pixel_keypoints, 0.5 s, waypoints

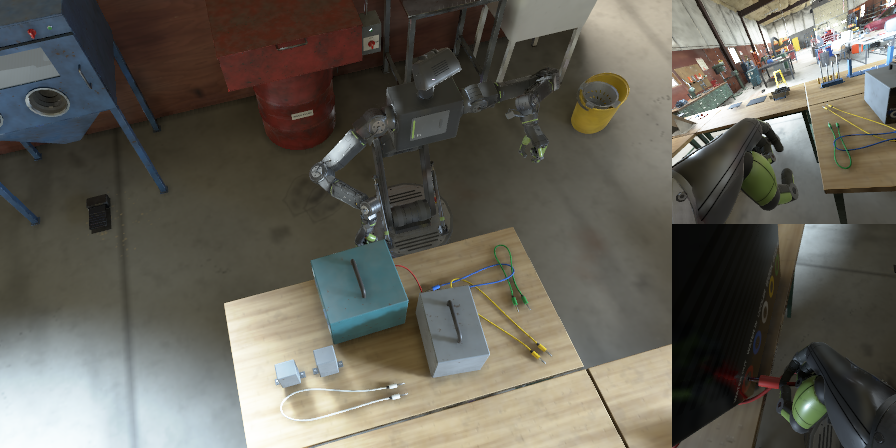R 154 118 2231, 54 72 44, -83 37 42, 0, tips 14 38 105, 19 54 109, 7 45 62, -10 43 55, -22 42 50. L 757 -251 2073, -10 80 59, -53 -54 65, 15, tips 17 -26 107, 17 -68 108, 6 -43 75, -10 -40 66, -21 -39 60. Base. Camera 2040, -6 -50 -86

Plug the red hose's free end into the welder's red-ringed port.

R522512497539540495533544498t506518490i504482487m500499501r500500500l501499501 L700362501686398502694407499t500500500i500500500m500500500r500499500l499500500 B500500500
